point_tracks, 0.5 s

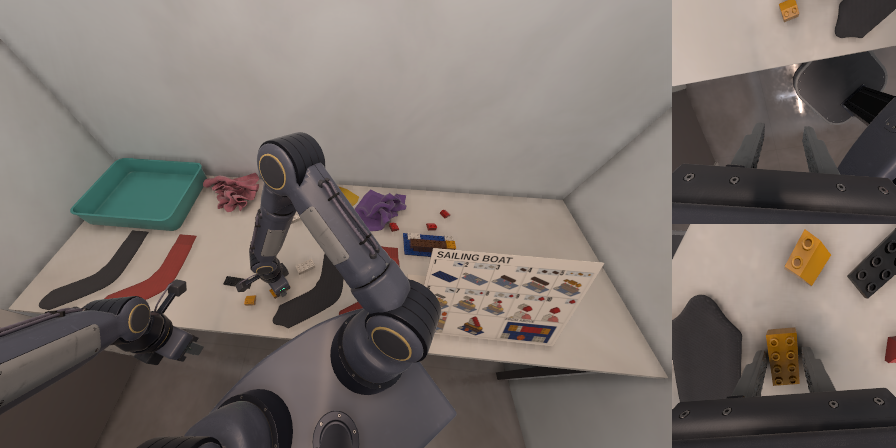R -192 217 815, 0 58 82, -64 -63 44, 41. L -340 278 550, 0 58 82, 94 28 -20, 44. Base. Head -33 55. Camera 811, 0 -58 -82
0: (270.7, 272.4, 0.717)
1: (283.2, 293.6, 0.802)
2: (273.7, 280.3, 0.829)
10: (154.5, 333.5, 0.452)
11: (198.0, 349.5, 0.544)
12: (175.3, 338.8, 0.556)
base: (0.000, 0.000, 0.000)
head: (-0.568, 0.954)

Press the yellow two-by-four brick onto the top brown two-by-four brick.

0: (270.4, 271.4, 0.712)
1: (279.7, 288.3, 0.806)
2: (276.4, 283.8, 0.815)
10: (154.3, 333.5, 0.452)
11: (197.9, 349.5, 0.544)
12: (175.2, 338.8, 0.556)
head: (-0.567, 0.954)
